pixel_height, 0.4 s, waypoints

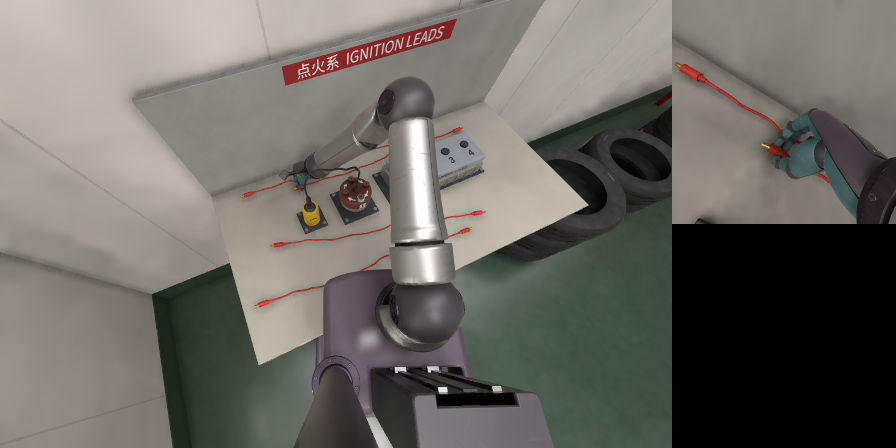R -135 821 556, -12 98 -13, -42 7 90, 11, tips 15 33 125, 24 58 126, 6 59 125, -10 40 65, -21 40 59. Base. Camera 837, 0 90 43, 100 0 0

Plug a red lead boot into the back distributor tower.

R300184016500501499489t501519494i498490497m499492497r500500496l501501496 B500500500
